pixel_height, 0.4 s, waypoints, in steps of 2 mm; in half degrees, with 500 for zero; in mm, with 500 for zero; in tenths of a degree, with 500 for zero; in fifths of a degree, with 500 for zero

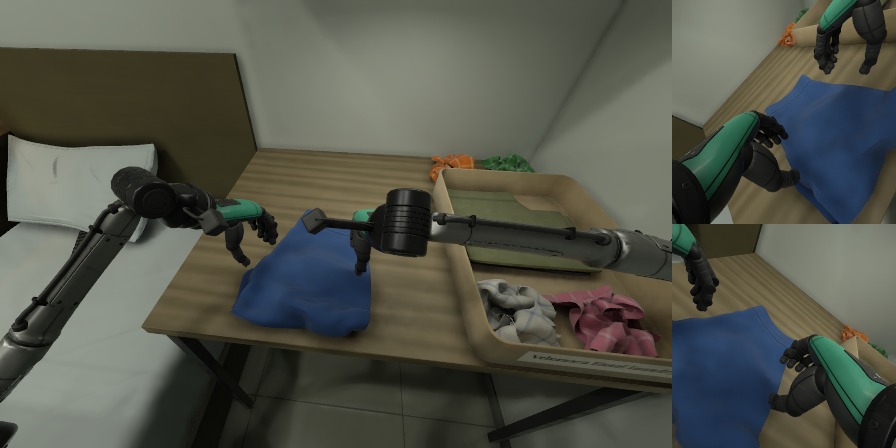R 41 392 318, -11 99 2, 0 -2 100, 49, tips 14 15 124, 21 79 125, 4 79 125, -13 80 121, -27 81 109. L -153 393 334, 10 99 -5, -55 1 -83, 50, tips 15 -15 124, 21 -79 125, 4 -79 125, -13 -80 122, -28 -82 109. Base. Head 0 35. Camera 1274, 0 70 72, 100 0 0

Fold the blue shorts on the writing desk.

R363219433488513512504t501498500i500503501m500502500r500502500l499502500 L301207433484503497504t500502500i500498500m500498500r500498500l500498500 B500500500
